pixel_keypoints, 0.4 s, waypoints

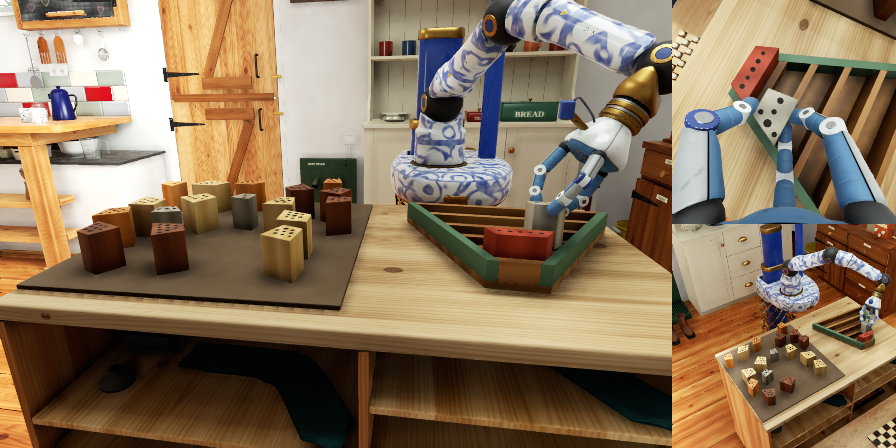R 328 -28 661, -59 79 17, 19 -7 98, 28, tips 0 -40 147, 10 8 148, -11 8 148. Base. Camera 285, -2 -95 -30

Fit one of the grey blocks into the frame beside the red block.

R765383492713479511707477488t500515497i500490498m499490498 B500500500
